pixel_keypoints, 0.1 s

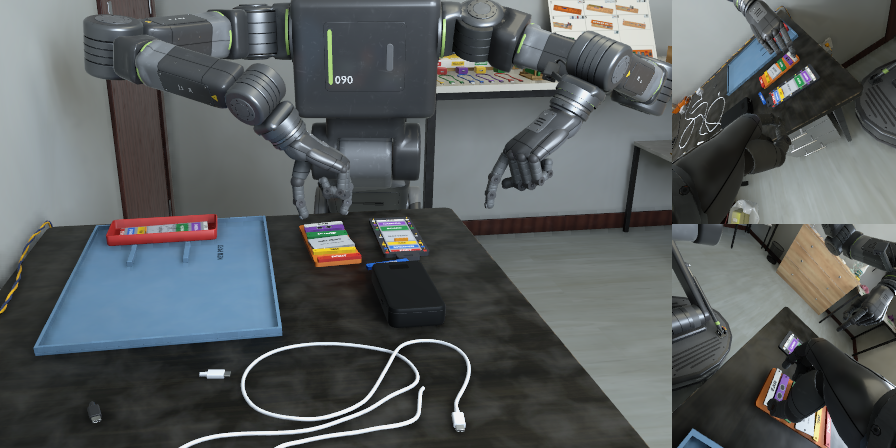R -19 -25 1140, 1 94 35, 97 -10 23, 34, tips 15 13 124, 15 80 126, 6 44 74, -10 41 66, -22 39 60. L 300 -41 1075, 12 92 36, 96 -20 18, 0, tips 33 -77 94, 28 -109 121, 6 -41 64, -10 -37 59, -22 -37 55. Base. Camera 1161, -1 -94 -35

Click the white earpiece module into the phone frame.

R486378503469487502504482504t500499500i500500500m500500499r500500500l501500500 L690346500t500500500i500500500m500500500r500500501l500500500 B500500500
